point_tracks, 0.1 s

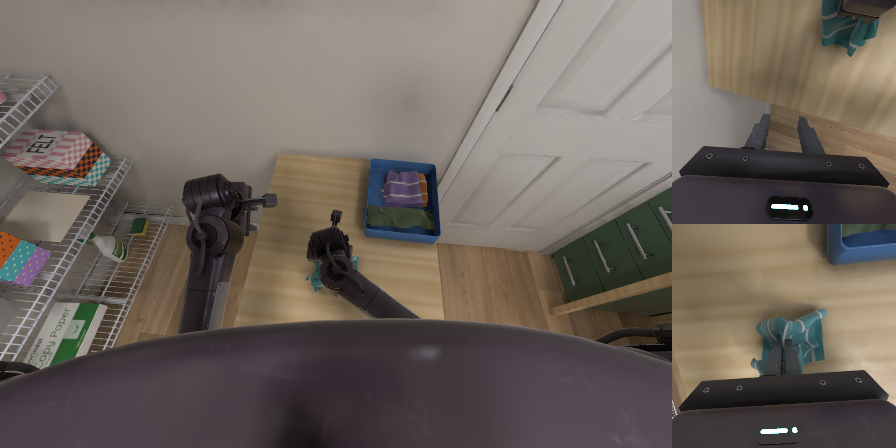R -14 102 776, 2 28 96, 99 10 -5, 3. L -210 -15 670, 4 16 99, -1 99 -16, 40. Base. Camera 1589, 0 -49 -87
0: (328.6, 250.5, 0.661)
1: (326.3, 257.7, 0.777)
2: (334.3, 258.6, 0.775)
10: (230.7, 206.2, 0.552)
11: (250.3, 228.8, 0.665)
12: (251.7, 205.2, 0.675)
base: (0.000, 0.000, 0.000)

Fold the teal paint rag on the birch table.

0: (329.4, 245.8, 0.646)
1: (327.3, 253.9, 0.762)
2: (334.9, 254.8, 0.761)
10: (230.8, 206.2, 0.552)
11: (250.3, 228.8, 0.665)
12: (251.7, 205.3, 0.675)
